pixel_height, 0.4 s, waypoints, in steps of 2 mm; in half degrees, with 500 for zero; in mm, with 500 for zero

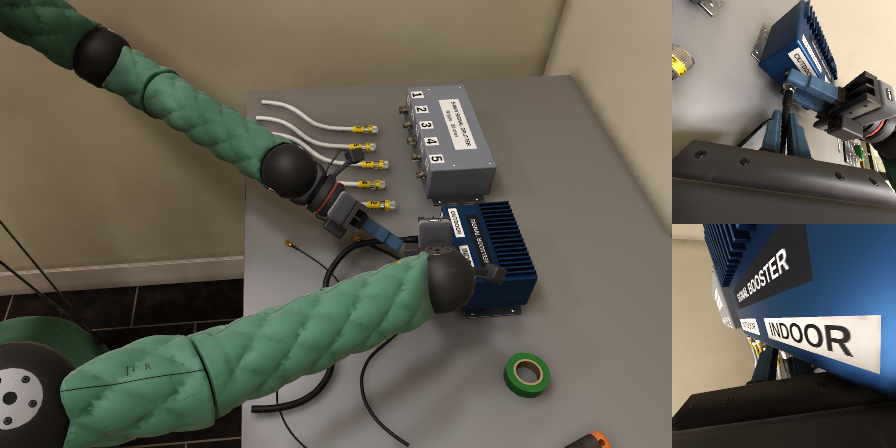R 159 743 631, 9 57 82, 6 82 -57, 19. L 98 747 627, 83 45 -34, 6 -67 -74, 9. Camera 1637, 0 75 67, 100 0 0

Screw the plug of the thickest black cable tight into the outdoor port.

R429238447497500500512 L393241446500500500497
